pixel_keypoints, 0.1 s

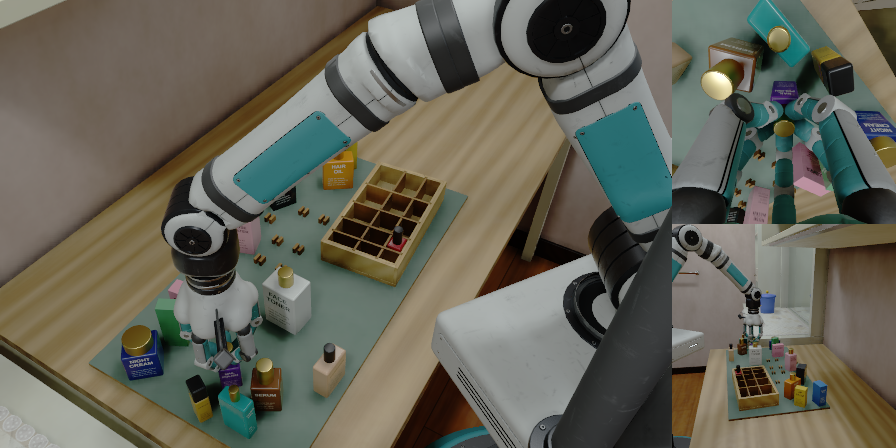R -152 174 831, -1 73 69, -77 -45 46, 13, tips 0 -15 146, 15 -5 146, 9 12 146, -8 11 145, -14 -5 146. Base. Camera 1545, 1 -73 -69

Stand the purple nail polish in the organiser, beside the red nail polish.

R377578476398677477379655480t500524484i468510474m480473473r519474474l532511473 B500500500
